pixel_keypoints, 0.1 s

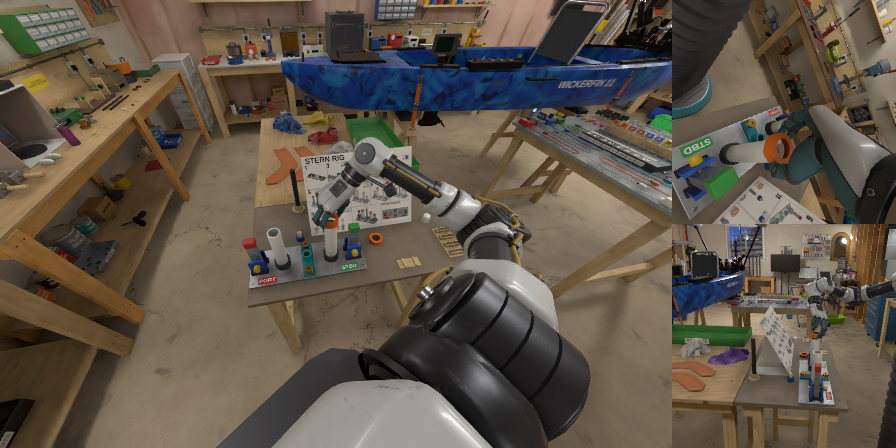R -17 -14 667, -18 52 84, -76 47 -45, 43, tips 15 16 124, 24 75 125, 6 75 125, -10 43 56, -22 42 51. Base. Head -41 47. Camera 1546, 0 -68 -73

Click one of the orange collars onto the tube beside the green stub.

R501455508500487500487498511t501520496i499489498m500489497r500500500l501499501 B500500500 E501500
